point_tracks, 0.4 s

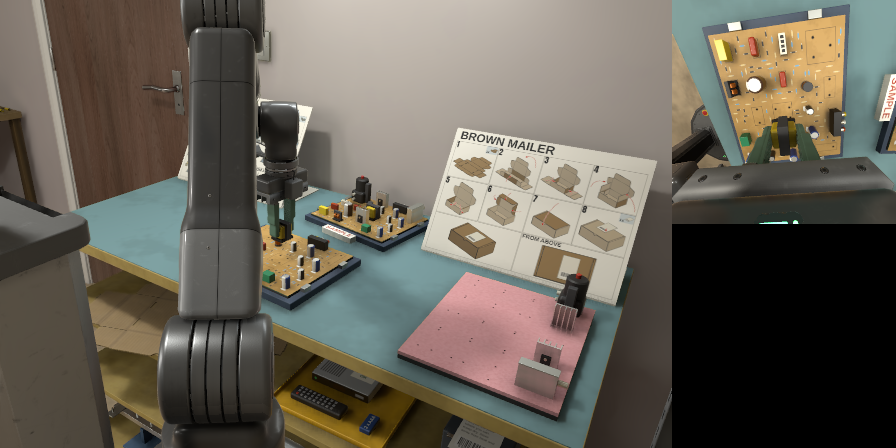R -113 8 1126, -3 91 41, 63 -30 72, 32. Base. Camera 568, 3 -91 -41
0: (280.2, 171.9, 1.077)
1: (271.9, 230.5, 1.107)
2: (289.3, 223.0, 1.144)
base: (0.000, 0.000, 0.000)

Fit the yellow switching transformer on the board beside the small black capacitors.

0: (277.2, 172.0, 1.081)
1: (270.5, 230.0, 1.113)
2: (285.1, 223.4, 1.146)
